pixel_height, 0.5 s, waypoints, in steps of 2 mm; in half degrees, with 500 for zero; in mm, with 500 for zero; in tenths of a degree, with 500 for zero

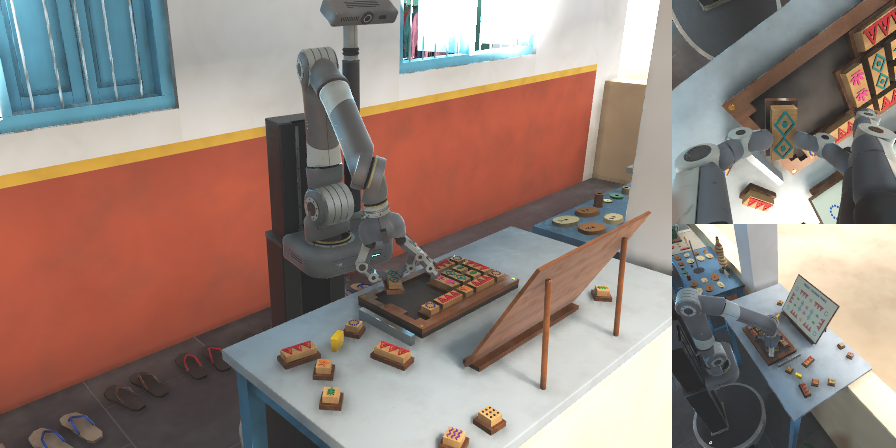R 128 683 1388, 22 97 1, 97 -22 6, 24, tips 0 -26 158, 30 102 174, 0 22 160, -30 98 175. Base. Camera 1652, -1 36 93, 100 2 0

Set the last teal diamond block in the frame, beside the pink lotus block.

R428269484501434499486t500506498i500506496m500491496r500500500 B500500500
